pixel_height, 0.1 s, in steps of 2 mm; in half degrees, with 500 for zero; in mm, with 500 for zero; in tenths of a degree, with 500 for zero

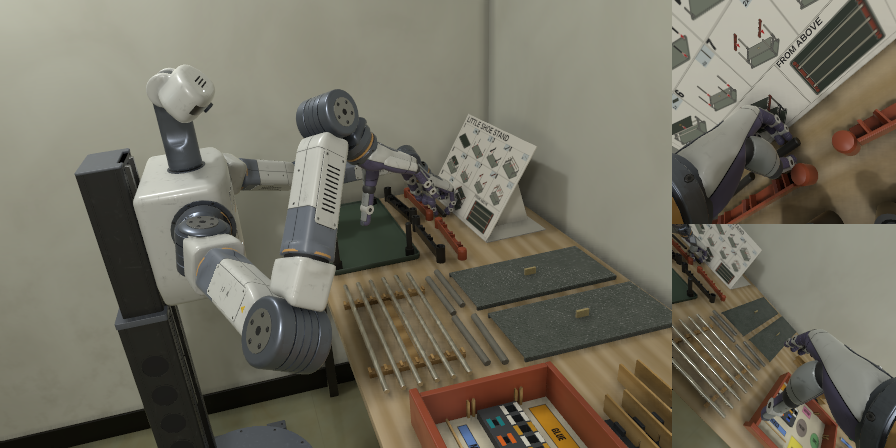R 58 388 875, 5 100 4, 87 -6 48, 96, tips 15 -12 123, 21 106 124, 4 106 125, -13 107 122, -28 104 102. L 261 757 1638, -1 100 7, -98 0 -18, 23, tips 15 -27 125, 24 -65 125, 6 -66 125, -10 -40 66, -21 -39 60. Base. Camera 1572, -5 42 90, 99 11 0

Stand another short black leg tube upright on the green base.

R394206592 L441210407500500500499t500497499i500501500m500502500r500500500l500500500 B500500500
